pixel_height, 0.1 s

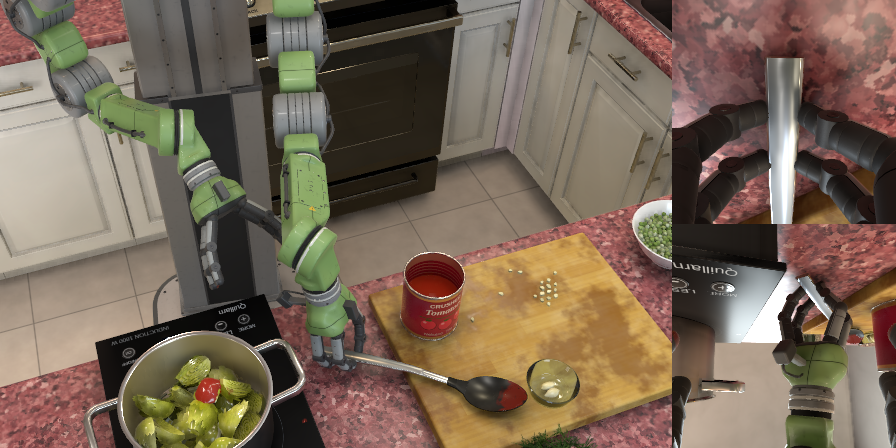R -148 1010 894, 52 57 -64, 78 0 63, 126, tips 18 -74 146, 18 74 147, -18 74 147, -18 -74 147. L 8 1130 783, 23 97 -9, 38 0 93, 14, tips 18 14 146, 18 -16 146, -18 -15 146, -18 14 146. Camera 1152, 0 72 69, 100 1 0

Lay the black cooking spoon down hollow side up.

Rt500500500i500500500m500500500r500500500 L344352022500500500486t500471484i501543472m501543471r501458471
